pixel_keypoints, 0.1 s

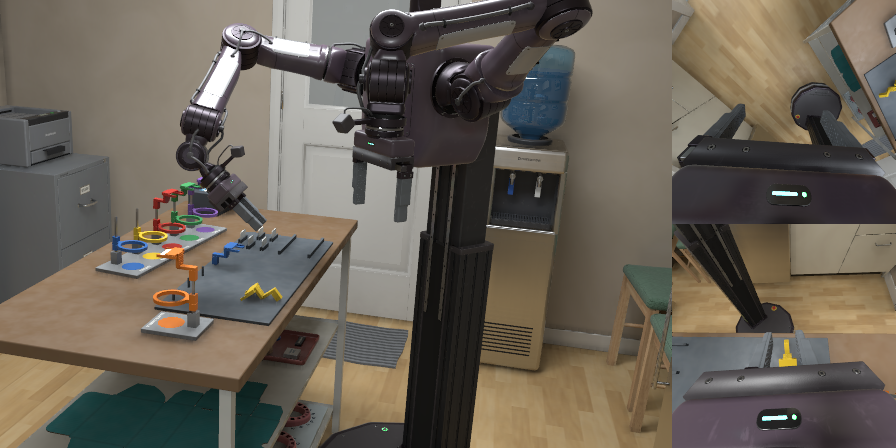R -176 -4 1646, 69 71 10, -13 27 -95, 32. L 73 -31 1225, -5 96 28, -53 -26 80, 110. Base. Camera 661, 5 -96 -28

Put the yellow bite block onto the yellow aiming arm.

R385459505 L547366500520458500565486500 B500500500
